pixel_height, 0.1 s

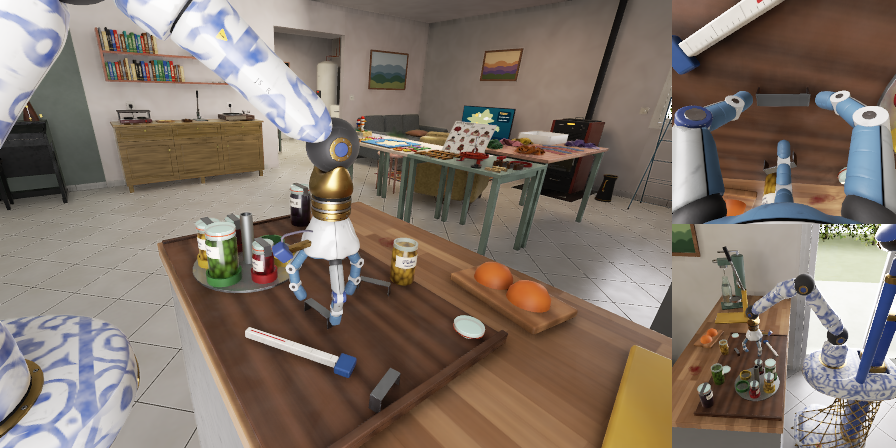R -3 326 467, 0 100 0, -22 0 97, 80, tips 0 -48 147, 41 24 146, -41 24 147. Base. Camera 366, 1 38 93, 100 -3 0

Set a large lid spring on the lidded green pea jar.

R328301034500500500491t500505500i496497500m503499500 B500500500
